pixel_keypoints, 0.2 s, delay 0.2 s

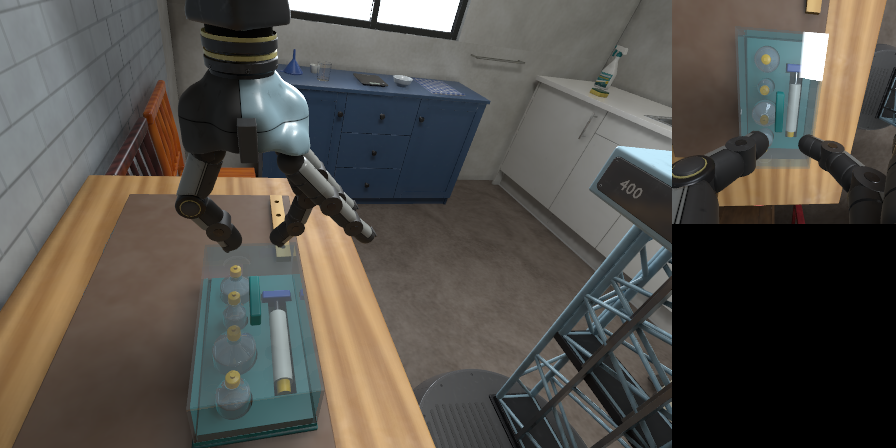R -92 9 399, -8 80 60, 97 -8 22, 31, tips 0 -28 176, 30 118 163, 0 26 178, -30 122 160. Camera 486, 14 -80 -59

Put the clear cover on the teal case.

R410352489399507492439501490t500500500i500503497m500500500r500503497
